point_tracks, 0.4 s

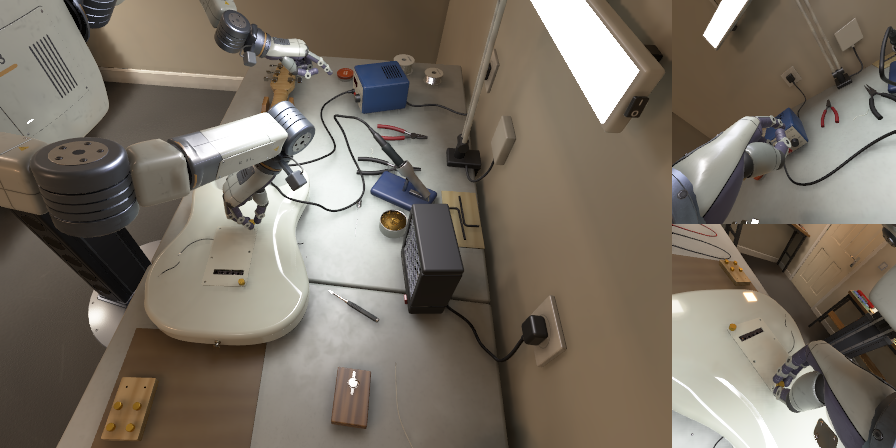R -174 -8 789, 1 61 79, -94 28 -21, 2, tips 15 37 124, 24 53 126, 6 56 125, -10 43 56, -22 42 51. L -77 -390 1031, 37 49 79, -90 40 16, 0, tips 33 -78 94, 29 -110 121, 5 -40 64, -10 -37 59, -22 -37 54. Base. Camera 716, 0 -61 -79
0: (239.2, 178.7, 0.694)
1: (256.4, 217.7, 0.792)
2: (245.8, 220.8, 0.787)
3: (0.015, 0.037, 0.124)
4: (0.024, 0.053, 0.126)
5: (0.006, 0.056, 0.125)
6: (-0.010, 0.043, 0.056)
7: (-0.022, 0.042, 0.051)
10: (285.8, 40.4, 0.936)
11: (303.2, 80.8, 1.033)
12: (309.8, 77.3, 1.029)
13: (0.033, -0.078, 0.094)
14: (0.029, -0.110, 0.121)
15: (0.005, -0.040, 0.064)
16: (-0.010, -0.037, 0.059)
17: (-0.022, -0.037, 0.054)
base: (0.000, 0.000, 0.000)

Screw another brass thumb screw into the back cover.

0: (239.7, 181.1, 0.697)
1: (256.2, 219.9, 0.794)
2: (246.8, 222.6, 0.790)
3: (0.016, 0.045, 0.122)
4: (0.023, 0.049, 0.124)
5: (0.006, 0.052, 0.123)
6: (-0.010, 0.042, 0.056)
7: (-0.021, 0.041, 0.051)
10: (285.8, 40.5, 0.937)
11: (303.3, 80.8, 1.033)
12: (309.8, 77.4, 1.030)
13: (0.033, -0.078, 0.095)
14: (0.029, -0.111, 0.121)
